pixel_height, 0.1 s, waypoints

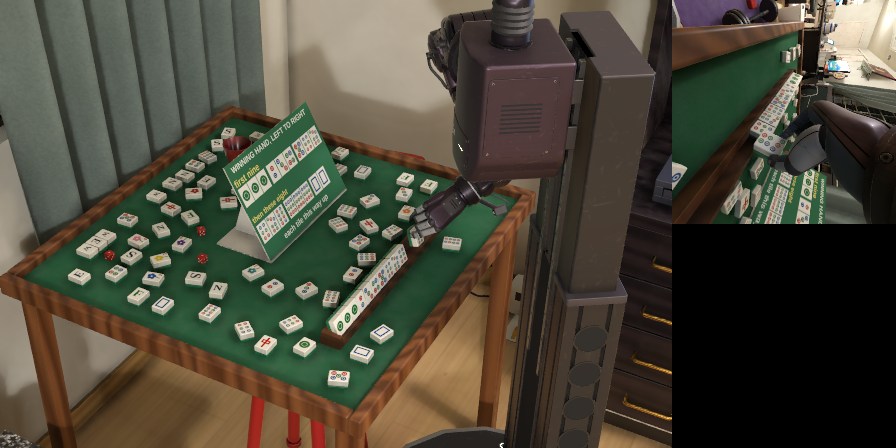R 163 1284 1830, -64 68 35, -49 -1 -87, 13, tips 13 21 104, 12 56 105, 6 37 53, -8 35 47, -18 36 43. Base. Camera 1367, 0 57 82, 100 0 0

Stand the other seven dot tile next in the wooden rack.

R417231078500501499487t501517495i503481494m500500500r500499501l500500500 B500500500
